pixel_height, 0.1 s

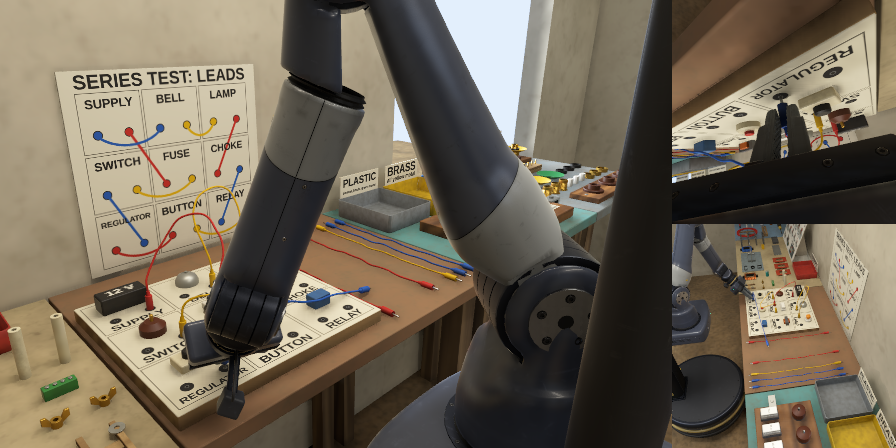R -153 412 601, -28 70 65, -91 1 -41, 10. Base. Camera 467, 0 34 94, 100 0 0

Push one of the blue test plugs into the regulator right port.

R225358047500500500490
